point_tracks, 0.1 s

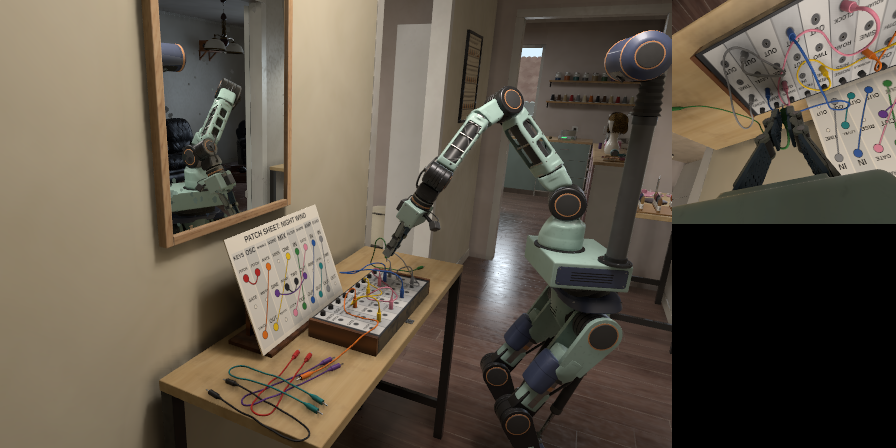R 169 81 1470, -42 76 50, -58 20 -79, 11. Base. Camera 1450, 3 -96 -28
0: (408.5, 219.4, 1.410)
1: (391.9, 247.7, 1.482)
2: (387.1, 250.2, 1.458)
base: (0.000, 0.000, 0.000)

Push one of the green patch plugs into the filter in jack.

0: (404.8, 232.2, 1.392)
1: (383.4, 258.9, 1.458)
2: (380.7, 260.7, 1.441)
